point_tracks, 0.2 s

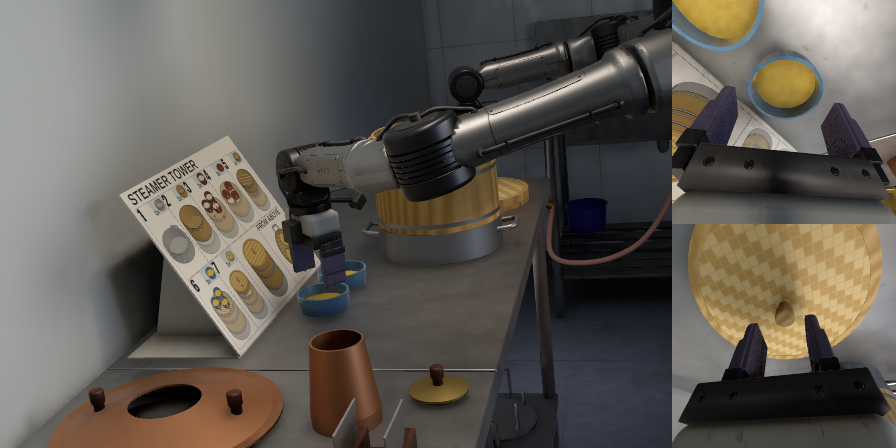R 300 -136 2072, 13 95 27, 77 8 -63, 44. L -29 75 1548, 12 95 27, 50 18 -85, 94. Base. Camera 557, -13 -95 -27
0: (466.3, 107.4, 2.039)
1: (458.8, 160.6, 2.092)
2: (483.9, 161.6, 2.052)
10: (308.2, 198.6, 1.515)
11: (334.8, 276.5, 1.499)
12: (301.6, 261.2, 1.596)
base: (0.000, 0.000, 0.000)

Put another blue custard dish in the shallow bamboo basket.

0: (466.2, 107.4, 2.039)
1: (458.8, 160.7, 2.092)
2: (483.9, 161.6, 2.052)
10: (311.3, 217.0, 1.523)
11: (337.9, 294.6, 1.507)
12: (304.6, 278.3, 1.604)
